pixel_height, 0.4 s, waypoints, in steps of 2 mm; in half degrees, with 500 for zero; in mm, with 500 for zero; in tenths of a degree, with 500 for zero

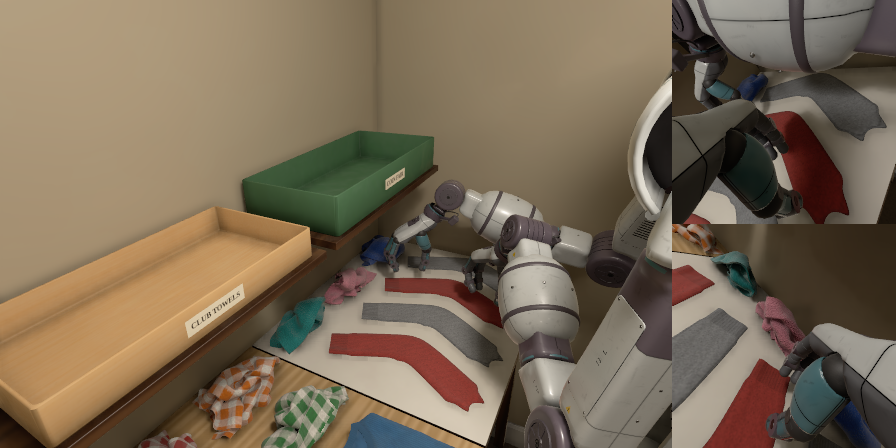R 191 673 1157, 0 100 -1, -99 0 11, 58, tips 22 18 153, 29 97 155, 6 96 155. L 373 661 980, 0 100 0, 41 0 -91, 59, tips 22 -17 153, 29 -95 155, 6 -96 154. Base. Camera 1518, -2 41 91, 100 5 0

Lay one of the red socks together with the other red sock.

R402268419500491501486t500512499i500490499m500494499 L494292421500504500492t500495500i500504500m500502500 B500500500
